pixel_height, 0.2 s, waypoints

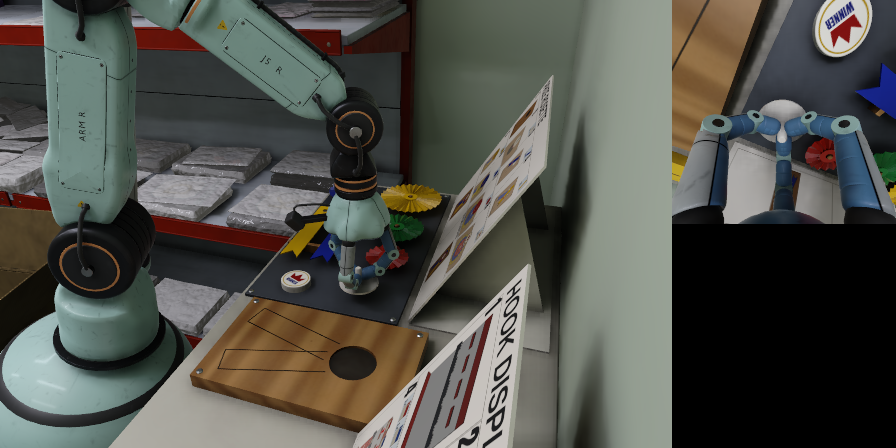R 14 469 662, 1 100 0, 35 0 94, 5, tips 0 -13 131, 8 5 132, -8 4 132. Camera 498, -2 49 87, 100 5 0

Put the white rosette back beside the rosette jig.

R357285042500500500495t500504498i494497496m506497496
